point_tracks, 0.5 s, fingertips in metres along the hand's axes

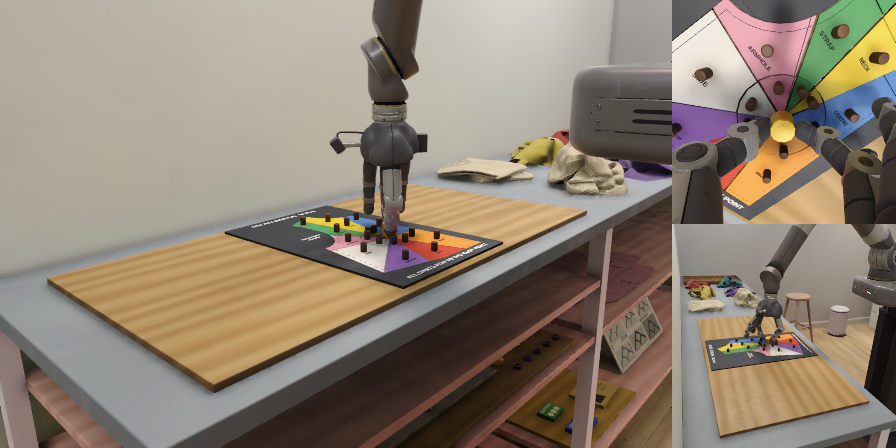R 95 -9 1026, 3 95 31, -2 -31 95, 22, tips 0 -25 175, 30 95 176, 0 20 178, -30 95 176. Base. Camera 315, -3 -96 -26
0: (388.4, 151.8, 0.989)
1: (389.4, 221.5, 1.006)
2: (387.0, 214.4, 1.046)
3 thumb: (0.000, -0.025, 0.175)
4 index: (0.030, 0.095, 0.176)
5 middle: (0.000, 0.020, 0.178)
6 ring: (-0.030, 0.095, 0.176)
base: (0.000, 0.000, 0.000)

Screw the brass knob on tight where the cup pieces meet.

0: (385.3, 151.9, 0.991)
1: (382.1, 219.7, 1.019)
2: (395.1, 216.7, 1.031)
3 thumb: (0.000, -0.014, 0.172)
4 index: (0.030, 0.095, 0.177)
5 middle: (0.000, 0.004, 0.171)
